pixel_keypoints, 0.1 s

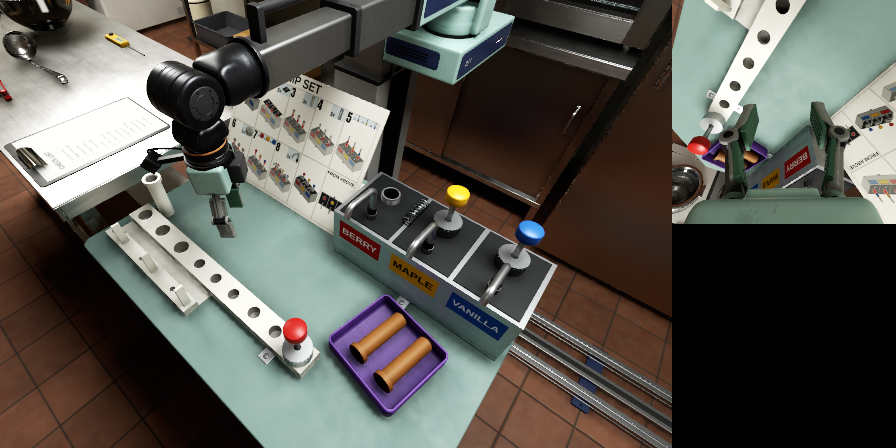R -182 -14 624, 3 65 76, 1 -76 65, 58. Base. Camera 634, 2 -66 -75

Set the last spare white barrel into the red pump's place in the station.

R344369545356474541375429536
